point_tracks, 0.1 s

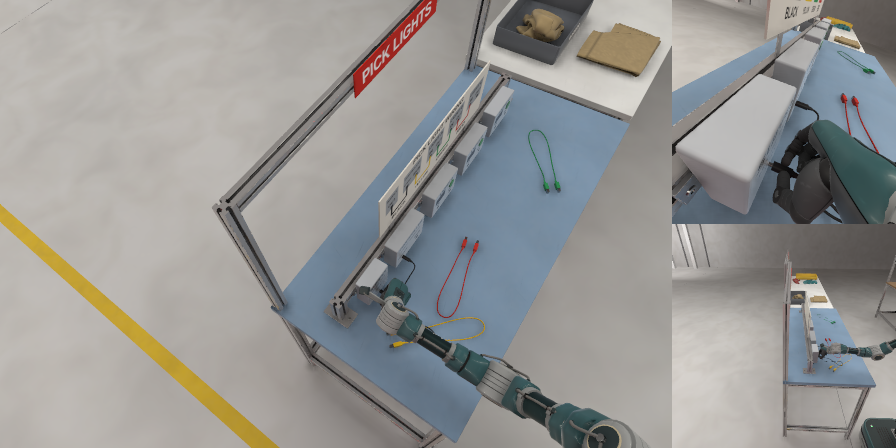R 156 224 1422, -24 28 93, 57 -73 37, 1, tips 16 34 107, 18 56 109, 7 45 63, -10 43 56, -22 42 51. Base. Camera 2252, -9 -50 -86
0: (396.9, 286.9, 1.311)
1: (381.6, 294.9, 1.418)
2: (385.1, 289.8, 1.426)
3: (0.016, 0.034, 0.107)
4: (0.018, 0.056, 0.109)
5: (0.007, 0.045, 0.063)
6: (-0.010, 0.043, 0.056)
7: (-0.022, 0.042, 0.051)
base: (0.000, 0.000, 0.000)

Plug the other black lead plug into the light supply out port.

0: (395.0, 285.8, 1.311)
1: (380.0, 293.6, 1.420)
2: (383.4, 288.8, 1.427)
3: (0.021, 0.054, 0.095)
4: (0.023, 0.037, 0.095)
5: (0.007, 0.044, 0.063)
6: (-0.010, 0.043, 0.055)
7: (-0.021, 0.042, 0.051)
